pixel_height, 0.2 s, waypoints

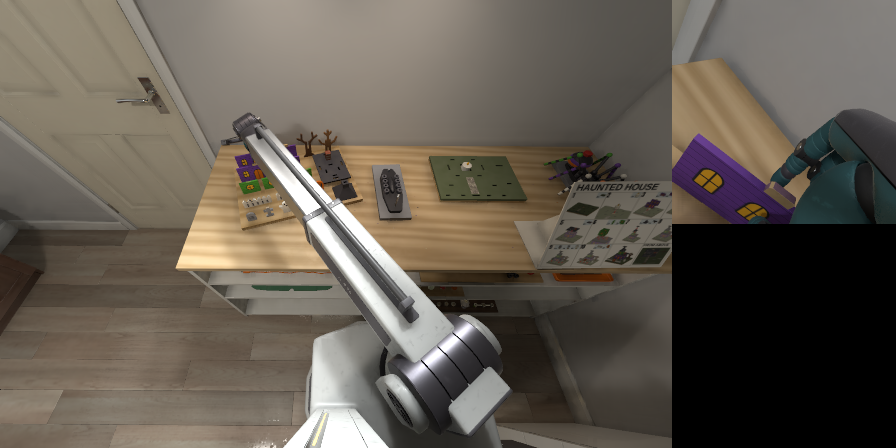R -327 707 793, 0 100 1, -30 -1 95, 7, tips 22 27 123, 21 69 123, 6 29 74, -8 26 70, -17 29 63. Base. Head 0 57. Camera 799, 0 84 54, 100 0 0

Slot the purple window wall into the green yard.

R254152093500500500497t500506500i500497500m500500500r500499498l501501501 B500500500
